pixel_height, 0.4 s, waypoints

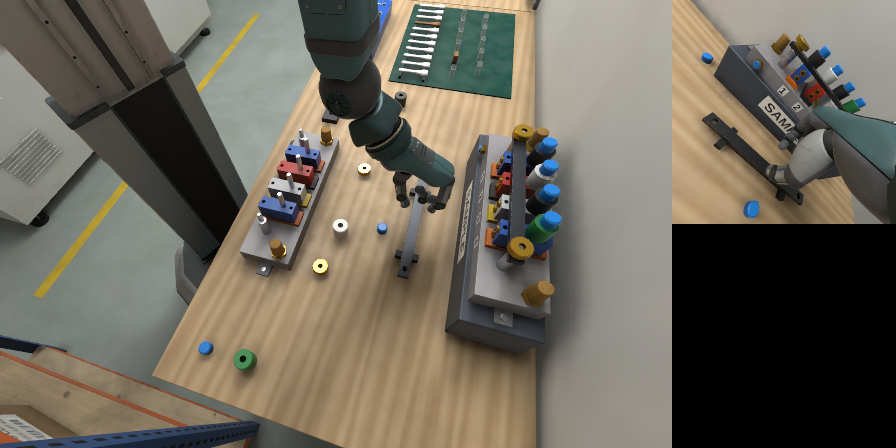R 119 455 301, 1 100 -10, 96 -3 -29, 16, tips 15 25 124, 15 69 125, 6 43 74. Base. Camera 524, -4 86 50, 100 5 0

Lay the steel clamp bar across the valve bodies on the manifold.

R413218022500500499503t499498500i500502500m500500500 B500500500
